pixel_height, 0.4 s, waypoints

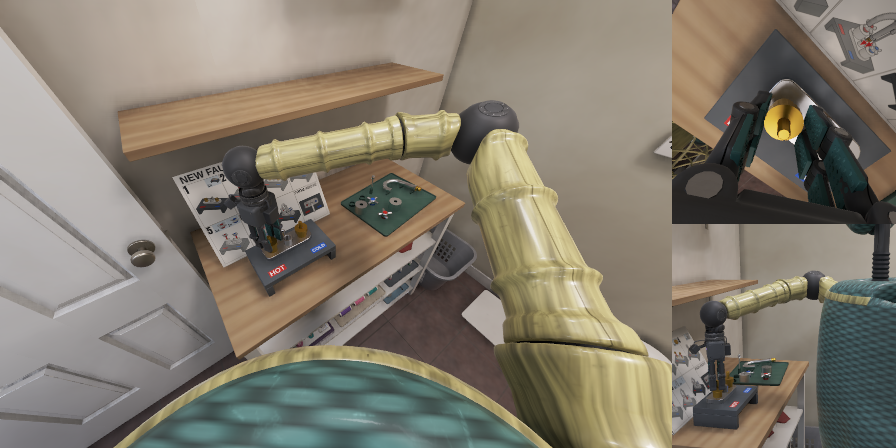R -191 486 416, 0 100 0, 46 0 89, 37. Base. Head 3 46. Camera 616, 0 72 70, 100 0 0

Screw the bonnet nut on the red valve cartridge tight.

R268238130500555500488 B500500501
